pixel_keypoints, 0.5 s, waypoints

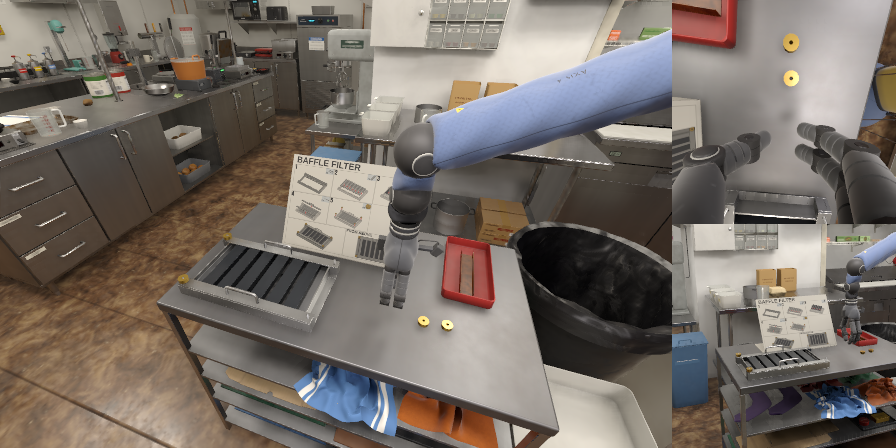R 139 159 708, -1 82 58, -28 55 -78, 31, tips 0 -28 176, 15 26 178, -15 26 178. Head -9 35. Camera 634, 0 -81 -58

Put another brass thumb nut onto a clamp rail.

R598573499583613503592642493t500499500i500500500m500499500
